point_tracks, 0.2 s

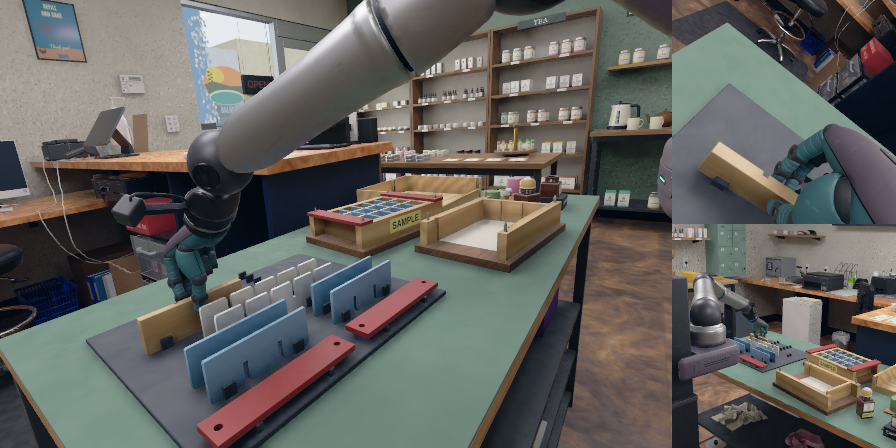R -211 117 552, 8 96 26, -74 -12 66, 8, tips 15 34 124, 24 57 126, 6 57 125, -9 42 58, -20 39 56. Base. Camera 291, -8 -96 -26
0: (178.2, 224.2, 0.521)
1: (197.9, 304.0, 0.543)
2: (189.0, 299.2, 0.561)
3: (0.015, 0.034, 0.124)
4: (0.024, 0.057, 0.126)
5: (0.006, 0.057, 0.125)
6: (-0.009, 0.042, 0.058)
7: (-0.020, 0.039, 0.056)
base: (0.000, 0.000, 0.000)

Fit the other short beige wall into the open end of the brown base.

0: (175.6, 213.4, 0.517)
1: (194.4, 293.6, 0.541)
2: (187.9, 290.3, 0.555)
3: (0.016, 0.046, 0.120)
4: (0.022, 0.050, 0.123)
5: (0.006, 0.052, 0.123)
6: (-0.010, 0.041, 0.058)
7: (-0.020, 0.040, 0.055)
